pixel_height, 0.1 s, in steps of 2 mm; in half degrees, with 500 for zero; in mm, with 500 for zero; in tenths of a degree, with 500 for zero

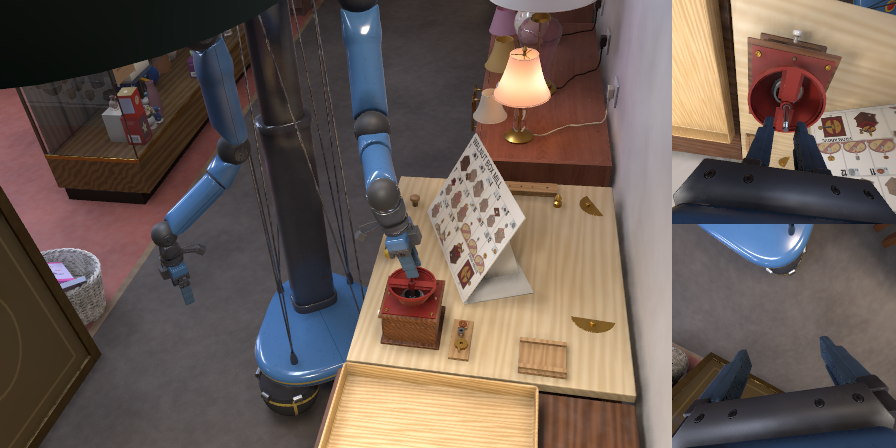R -617 1385 1510, 0 100 0, 53 0 -85, 94. L 73 1105 1224, 26 96 -6, 24 0 97, 29. Base. Camera 2111, -6 61 79, 99 10 0

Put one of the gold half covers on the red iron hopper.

R182290363 L412262510501500500495 B500500500
